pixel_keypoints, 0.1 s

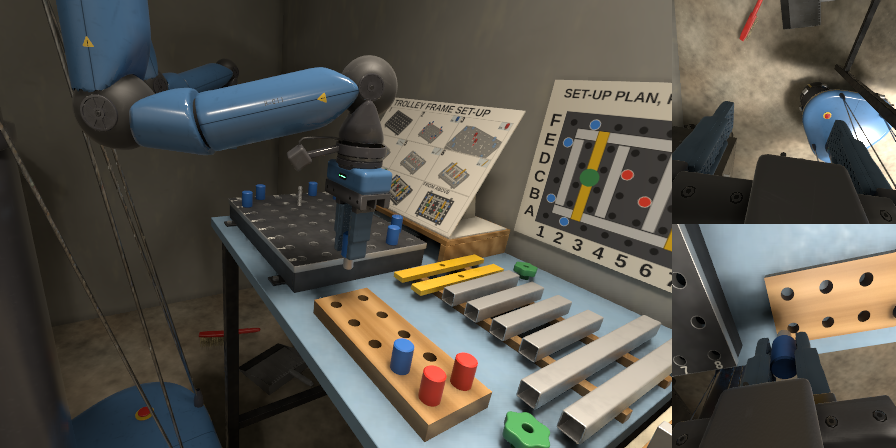R 21 33 546, -9 94 34, 51 33 -79, 24. L -367 -274 1232, -9 94 34, 55 33 -77, 94. Base. Camera 331, 9 -94 -34

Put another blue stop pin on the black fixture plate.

R493400581481505567491516587 L391322500 B500500500
